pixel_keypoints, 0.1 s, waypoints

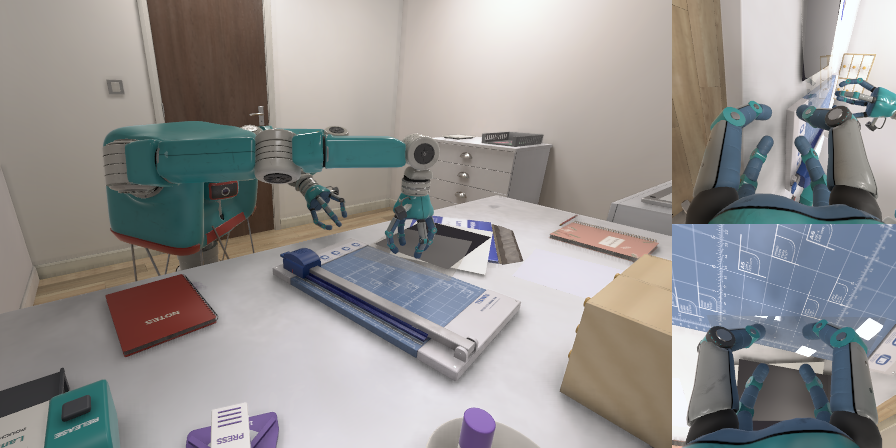R 167 52 774, -1 94 34, -27 -33 90, 56, tips 0 -35 123, 35 0 123, 0 35 123, -34 0 123. L 1 -11 1004, 59 71 -38, 78 -63 3, 40, tips 0 27 123, 26 0 123, 0 -26 123, -27 0 123. Camera 376, 1 -94 -34

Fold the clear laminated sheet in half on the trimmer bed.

R577456500579542505566524497t500500500i500500500m500499500r500500500 L476452500507483499491503499t500500500i500500500m500500500r500500500
